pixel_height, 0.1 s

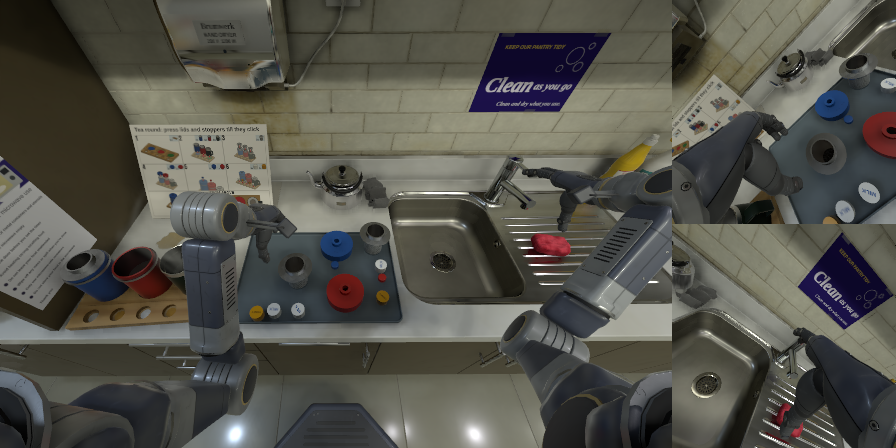R 483 428 428, 0 98 21, -1 -21 98, 96, tips -12 -11 117, 26 138 102, 4 140 113, -16 134 108, -36 121 88. L -146 466 350, -1 100 0, -17 0 -98, 68, tips 15 -5 125, 24 -88 125, 6 -88 125, -10 -40 66, -21 -39 59. Base. Head 0 49. Camera 651, 0 75 66, 100 0 0

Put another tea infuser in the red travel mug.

R539206223i500501499m499500500r500499500l500500500 L288247161500500500501t500500500i500500500m500500500r500500500l500500499 B500500500
